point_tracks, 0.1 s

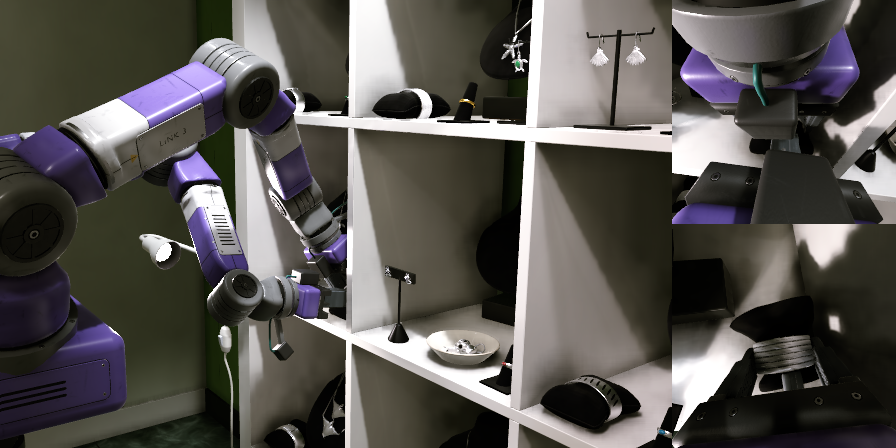R 43 130 1264, 50 81 31, 58 -4 -81, 73. L 21 128 1242, 80 6 60, 59 15 -80, 0. Camera 391, 1 -98 -18
0: (325.6, 242.3, 1.227)
1: (344.1, 295.4, 1.302)
2: (375.8, 297.6, 1.226)
10: (289.4, 296.7, 1.170)
11: (350.4, 298.0, 1.234)
12: (343.5, 295.3, 1.250)

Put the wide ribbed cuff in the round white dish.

0: (324.1, 234.4, 1.224)
1: (344.1, 287.9, 1.296)
2: (372.5, 289.7, 1.228)
10: (289.0, 300.0, 1.170)
11: (350.2, 302.3, 1.234)
12: (343.0, 299.4, 1.251)
